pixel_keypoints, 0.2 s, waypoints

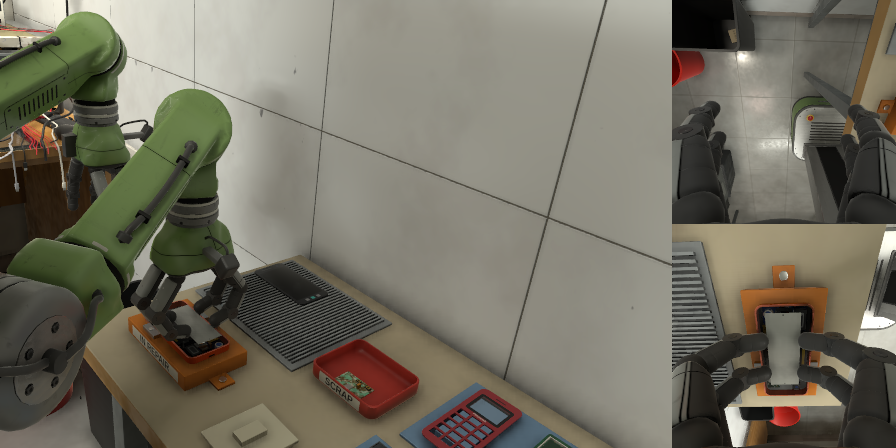R -181 128 726, -10 91 40, -73 21 -65, 26, tips 19 -21 130, 18 21 130, -18 21 130, -18 -21 130. L -359 -11 887, -10 91 40, 68 36 -65, 126, tips 18 74 147, 18 -74 147, -18 -74 147, -18 74 147. Base. Camera 1205, 10 -91 -40

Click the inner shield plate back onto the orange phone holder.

R356529501367650494345662507t500504498i500492497m500492497r500508497 L263375501289513501250464501 B500500500
